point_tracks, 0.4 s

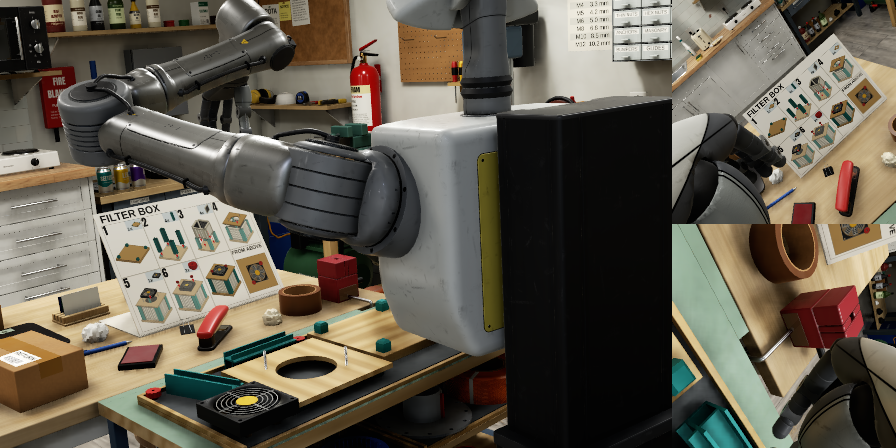R 137 96 1957, 66 67 34, -61 20 77, 2, tips 16 36 133, 17 62 134, 7 47 80, -11 44 71. L -186 -153 1590, 7 98 20, 56 13 -82, 104, tips 9 10 133, 25 -112 135, 6 -113 135, -11 -113 131. Base. Camera 617, -7 -98 -21
0: (361.4, 230.0, 1.916)
1: (399.1, 264.8, 1.948)
2: (392.6, 266.4, 1.965)
3: (0.016, 0.036, 0.133)
4: (0.017, 0.062, 0.134)
5: (0.007, 0.047, 0.080)
6: (-0.011, 0.044, 0.071)
10: (227.3, 73.4, 1.565)
11: (249.7, 141.5, 1.539)
12: (218.6, 138.0, 1.641)
13: (0.009, 0.010, 0.133)
14: (0.025, -0.112, 0.135)
15: (0.006, -0.113, 0.135)
16: (-0.011, -0.113, 0.131)
base: (0.000, 0.000, 0.000)

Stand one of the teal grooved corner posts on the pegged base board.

0: (361.0, 234.3, 1.917)
1: (399.5, 268.3, 1.949)
2: (392.0, 270.2, 1.969)
3: (0.016, 0.035, 0.135)
4: (0.017, 0.067, 0.136)
6: (-0.011, 0.044, 0.072)
10: (227.5, 73.2, 1.565)
11: (249.9, 141.4, 1.539)
12: (218.8, 137.8, 1.640)
